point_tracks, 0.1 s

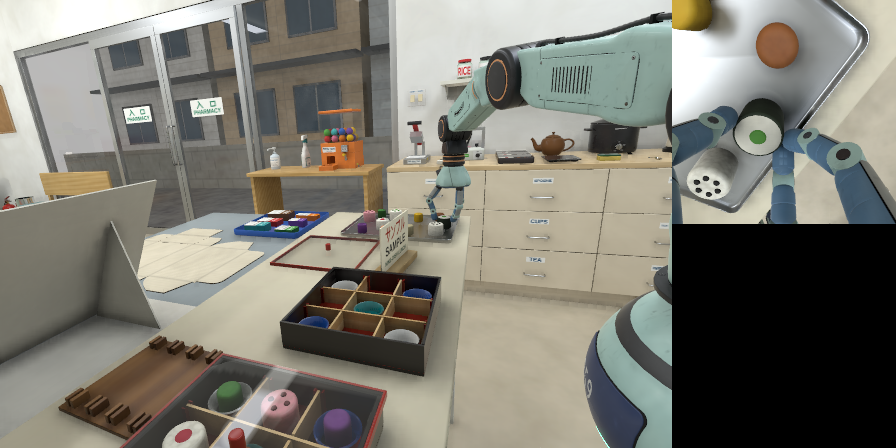R 342 -22 1014, 7 96 27, 93 4 -37, 27, tips 0 -49 147, 7 3 148, -7 3 148. Base. Camera 320, -7 -96 -27
0: (452.2, 174.6, 0.982)
1: (443.0, 215.1, 1.022)
2: (459.6, 215.6, 1.005)
3: (0.000, -0.049, 0.147)
4: (0.007, 0.003, 0.148)
5: (-0.007, 0.003, 0.148)
base: (0.000, 0.000, 0.000)

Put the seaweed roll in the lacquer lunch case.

0: (452.3, 174.7, 0.982)
1: (445.6, 215.2, 1.020)
2: (456.9, 215.6, 1.008)
3: (0.000, -0.046, 0.146)
4: (0.001, 0.000, 0.144)
5: (-0.001, 0.000, 0.144)
